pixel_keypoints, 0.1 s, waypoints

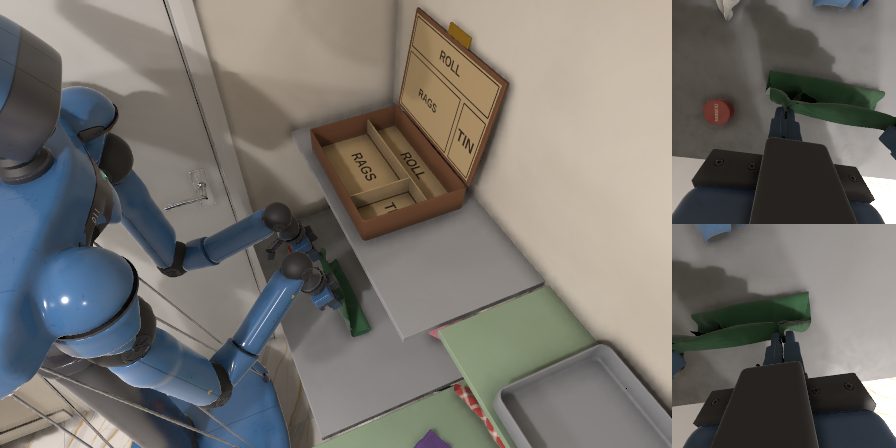R -2 211 1247, 40 50 77, 36 69 -63, 7. L -62 93 1352, 39 50 77, 35 69 -63, 2. Base. Camera 1196, -5 -65 -75

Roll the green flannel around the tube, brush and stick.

R489587511506608508509617512 L468516510487547511486542507 B500500500
